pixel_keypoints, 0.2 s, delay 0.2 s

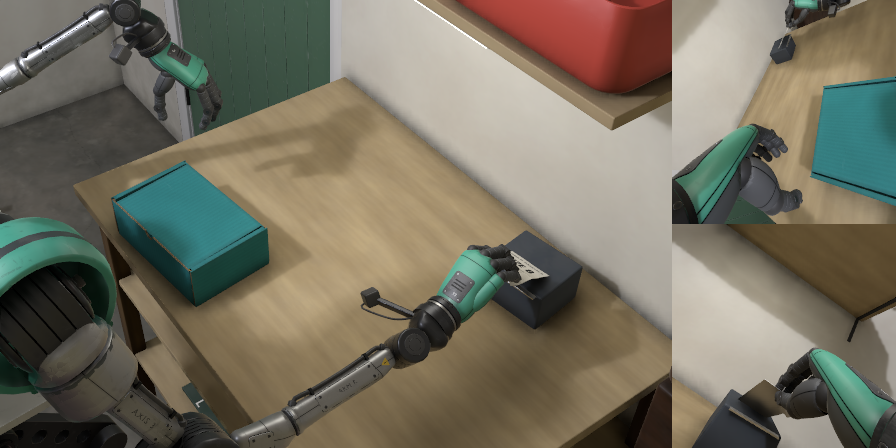R 247 64 1457, 63 -7 77, 34 -87 -36, 0, tips 15 43 124, 20 53 125, 4 53 125, -12 47 121, -27 50 109. L -265 -186 1654, -14 71 69, -98 -17 -2, 57, tips 15 -11 125, 21 -82 125, 4 -83 125, -12 -83 122, -28 -85 109. Base. Camera 1978, 0 -73 -68

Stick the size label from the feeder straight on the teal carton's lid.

R585539489626537490631520490t501512496i500492497m500497498r500499499l500500500 L350255500327335500369346500t500500500i500500500r500500500l500500500 B500500500
